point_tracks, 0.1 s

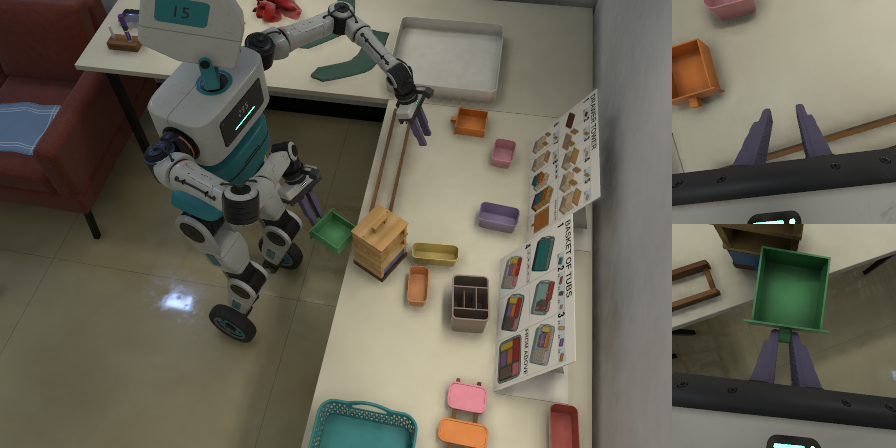R -56 -11 1938, 34 72 60, -65 64 -40, 17. L 293 -286 2117, 40 64 66, -39 77 -51, 37. Base. Camera 2470, -7 -58 -81
0: (301.5, 189.5, 1.866)
1: (320.4, 215.5, 1.946)
2: (312.4, 223.3, 1.931)
10: (412.2, 108.8, 2.038)
11: (421.0, 142.4, 2.103)
12: (426.4, 130.4, 2.132)
base: (0.000, 0.000, 0.000)

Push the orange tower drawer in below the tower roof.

0: (301.5, 189.7, 1.867)
1: (318.6, 217.5, 1.943)
2: (314.2, 221.7, 1.935)
10: (422.6, 97.4, 2.066)
11: (431.9, 130.5, 2.130)
12: (436.4, 118.6, 2.160)
